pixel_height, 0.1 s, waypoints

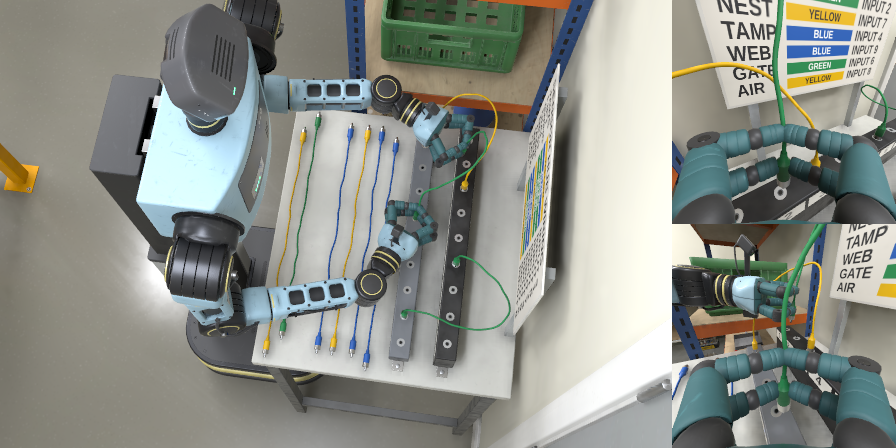R 106 1713 643, 52 10 85, 85 -2 -52, 0, tips 19 -5 107, 19 5 107, -19 11 107, -19 -11 107. L 213 1674 747, 81 12 -57, -58 4 -82, 0, tips 19 4 106, 19 -5 106, -19 -11 107, -19 11 107. Base. Camera 1849, -4 94 33, 100 4 0

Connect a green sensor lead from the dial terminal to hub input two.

R422198111499500500500t500512489i500481481m500480481r500519482 L476153158495499496500t500488489i500518482m500519482r500481482 B501500500
